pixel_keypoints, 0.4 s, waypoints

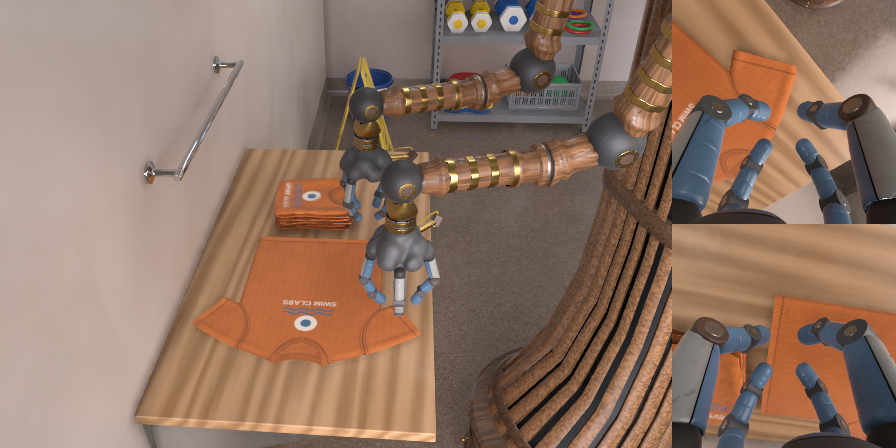R 79 -40 1722, 3 82 58, -66 45 -60, 50, tips 0 -35 179, 35 0 179, 0 35 179, -35 0 179. L 131 152 1434, 3 82 57, 100 1 -7, 50, tips 0 35 179, 34 0 179, 0 -35 179, -35 0 179. Base. Camera 1080, -3 -82 -57

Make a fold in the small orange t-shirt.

R535445508544498504526512510t500500500i500500499m500500499r500500499 L566562534582631528548621538i501500500m500499500r500500500
